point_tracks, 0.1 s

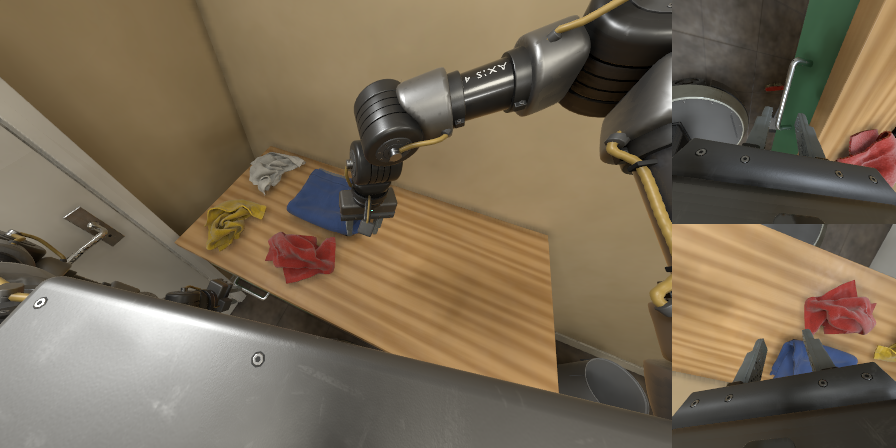R 63 13 542, 0 56 83, -100 7 -5, 51. L -337 237 747, 19 16 97, 37 -92 8, 33. Base. Head 12 56. Camera 1534, 0 -56 -83
0: (367.1, 195.6, 0.443)
1: (375.6, 227.4, 0.544)
2: (346.7, 229.5, 0.540)
10: (207.5, 300.2, 0.631)
11: (237.3, 286.5, 0.749)
12: (230.8, 301.6, 0.745)
base: (0.000, 0.000, 0.000)
head: (0.209, 0.979)

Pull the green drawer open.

0: (367.1, 195.4, 0.443)
1: (375.6, 227.2, 0.544)
2: (346.7, 229.3, 0.540)
10: (210.4, 305.6, 0.643)
11: (240.4, 287.3, 0.758)
12: (235.2, 301.8, 0.760)
base: (0.000, 0.000, 0.001)
head: (0.211, 0.976)
